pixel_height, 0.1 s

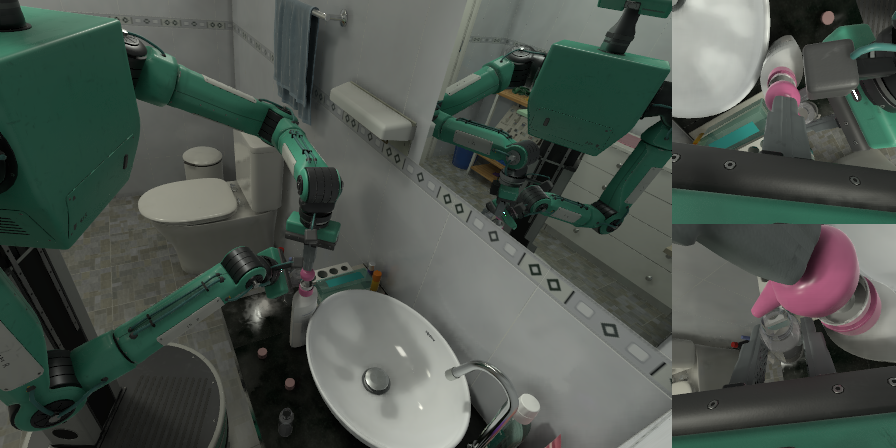R -18 672 660, 51 63 58, 36 46 -81, 30. L 9 578 609, -2 100 -7, -97 0 23, 0. Base. Camera 852, 8 60 80, 99 -13 0

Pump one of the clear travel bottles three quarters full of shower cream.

R295275181500500500494 L306268259 B500500500
